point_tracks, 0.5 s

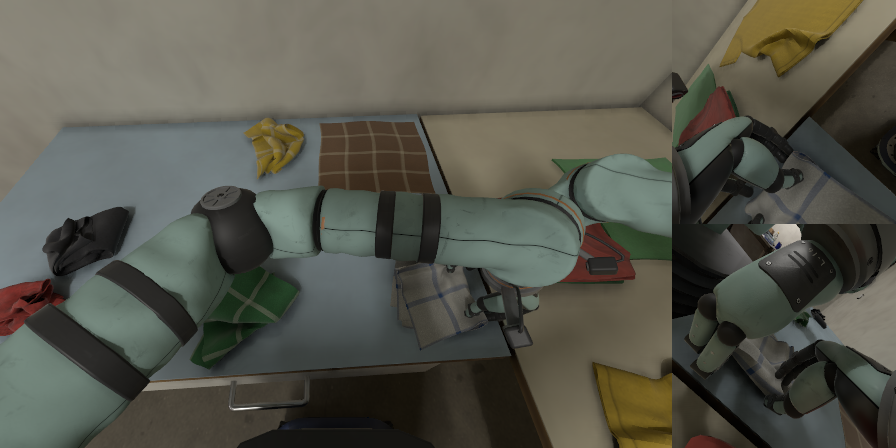R 207 69 455, -14 58 80, -99 -3 -15, 22, tips 13 22 105, 17 57 105, 4 57 105. L 216 132 411, -30 56 77, -95 -13 -28, 20, tips 13 -23 105, 18 -56 105, 4 -55 106. Base. Head 0 38. Camera 566, 0 -58 -82
0: (506.6, 222.5, 0.359)
1: (472.0, 264.6, 0.459)
2: (448.3, 264.4, 0.452)
3: (0.013, 0.022, 0.105)
4: (0.017, 0.057, 0.105)
5: (0.004, 0.057, 0.105)
10: (553.6, 279.5, 0.318)
11: (469.0, 311.2, 0.405)
12: (490.4, 312.2, 0.416)
13: (0.013, -0.023, 0.105)
14: (0.018, -0.056, 0.105)
15: (0.004, -0.055, 0.106)
base: (0.000, 0.000, 0.000)
head: (-0.001, 0.663)

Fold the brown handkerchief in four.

0: (517.3, 204.5, 0.331)
1: (481.1, 253.6, 0.430)
2: (455.3, 253.6, 0.425)
3: (0.013, 0.021, 0.104)
10: (564.8, 265.8, 0.286)
11: (477.3, 304.5, 0.378)
12: (502.3, 304.6, 0.386)
13: (0.012, -0.023, 0.105)
14: (0.018, -0.056, 0.106)
head: (0.001, 0.663)
